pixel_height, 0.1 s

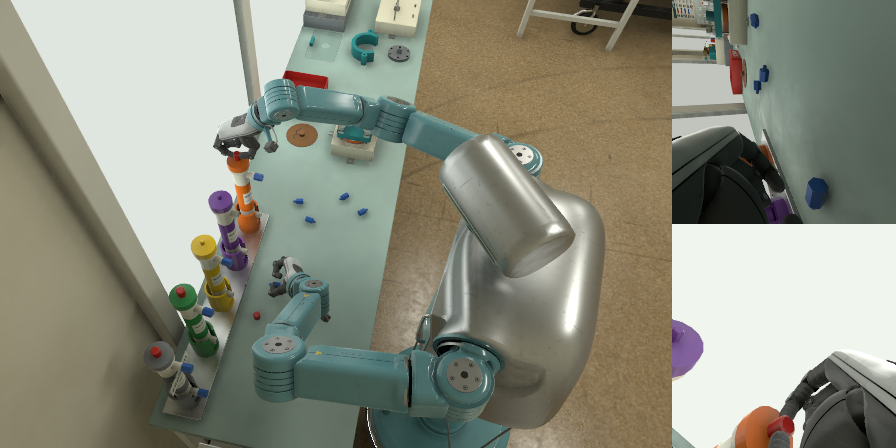R -206 963 822, -5 100 1, -98 -5 21, 4, tips 17 34 107, 18 59 109, 7 45 63. L -134 1222 635, -70 71 8, -11 0 -99, 14, tips 18 -27 107, 17 -68 108, 6 -44 74. Base. Camera 1254, 2 83 55, 100 -3 0

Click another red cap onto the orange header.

R237158286500500500496t504524483i505476482m500500500 L270279032500500500501t500501500i500499500m500500500 B500500500
